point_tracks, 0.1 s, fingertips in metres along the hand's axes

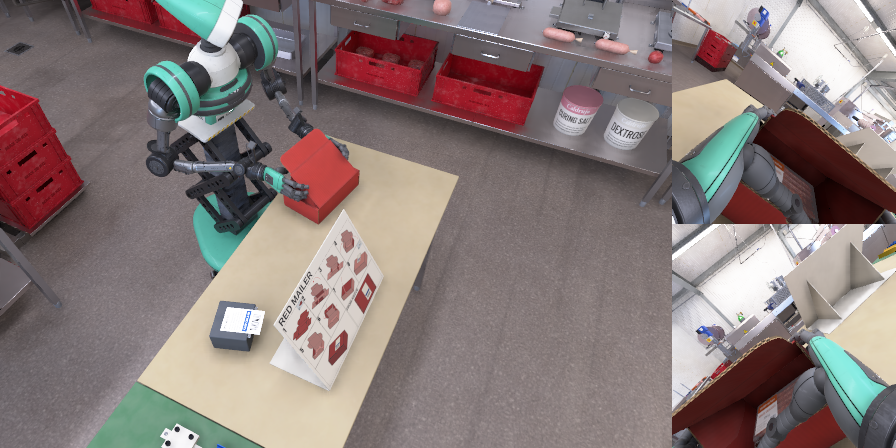R -117 -171 1704, 94 -11 33, 32 65 -69, 96, tips 15 -36 106, 23 123 112, 4 130 108, -16 127 107, -30 124 85. L -44 -241 1766, 3 87 -50, -99 7 7, 96, tips 15 36 106, 21 -123 112, 3 -130 108, -14 -128 106, -31 -125 83. Base. Camera 2119, 1 -64 -77
0: (269.0, 177.5, 1.665)
1: (297.8, 165.7, 1.744)
2: (306.7, 184.5, 1.664)
3 thumb: (0.015, -0.036, 0.106)
4 index: (0.023, 0.123, 0.112)
5 middle: (0.004, 0.130, 0.108)
6 ring: (-0.016, 0.127, 0.107)
7 little: (-0.030, 0.124, 0.085)
10: (322.7, 132.7, 1.826)
11: (307.6, 159.1, 1.770)
12: (338.8, 156.5, 1.762)
13 thumb: (0.015, 0.036, 0.106)
14 index: (0.021, -0.123, 0.112)
15 middle: (0.003, -0.130, 0.108)
16 ring: (-0.014, -0.128, 0.106)
17 little: (-0.031, -0.125, 0.083)
base: (0.000, 0.000, 0.000)

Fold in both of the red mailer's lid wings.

0: (261.8, 181.8, 1.638)
1: (291.1, 169.4, 1.719)
2: (300.1, 188.8, 1.639)
4 index: (0.021, 0.128, 0.108)
6 ring: (-0.017, 0.117, 0.112)
7 little: (-0.031, 0.125, 0.084)
10: (328.7, 125.9, 1.838)
11: (313.7, 151.9, 1.783)
12: (344.7, 149.5, 1.774)
13 thumb: (0.016, 0.037, 0.106)
14 index: (0.021, -0.128, 0.108)
15 middle: (0.002, -0.130, 0.108)
16 ring: (-0.013, -0.122, 0.109)
17 little: (-0.030, -0.125, 0.083)
